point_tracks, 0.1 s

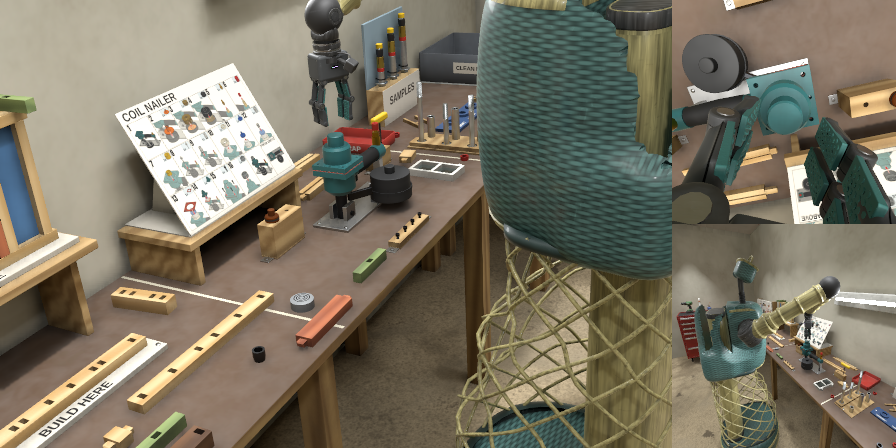R -7 -258 1922, 9 90 42, -86 28 -43, 53. Base. Camera 845, -9 -90 -42
0: (327.5, 62.7, 1.871)
1: (345.4, 109.6, 1.937)
2: (318.6, 116.6, 1.906)
base: (0.000, 0.000, 0.000)

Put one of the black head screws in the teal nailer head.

0: (327.5, 62.7, 1.871)
1: (345.4, 109.7, 1.937)
2: (318.5, 116.6, 1.906)
base: (-0.004, 0.000, 0.015)
